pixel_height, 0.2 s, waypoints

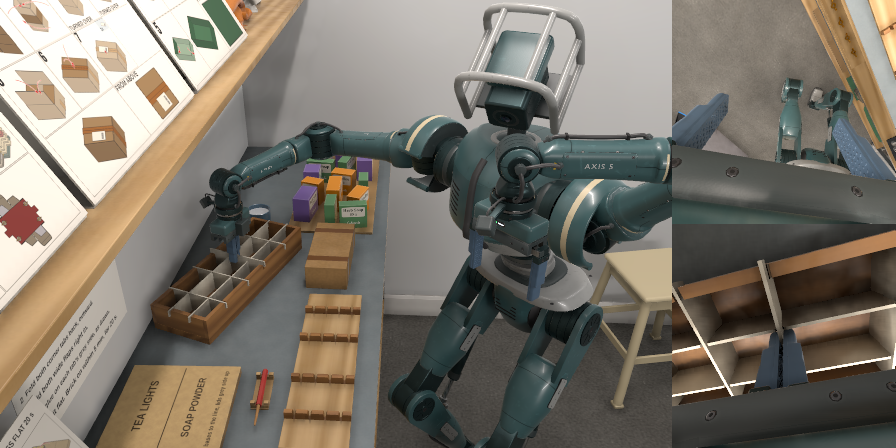R -283 873 1379, 0 100 0, 42 0 91, 2. L 258 601 872, 0 100 0, -60 0 80, 110. Base. Camera 943, -1 49 87, 100 3 0

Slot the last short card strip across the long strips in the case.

R234257065500500500498 L502275342 B500500500
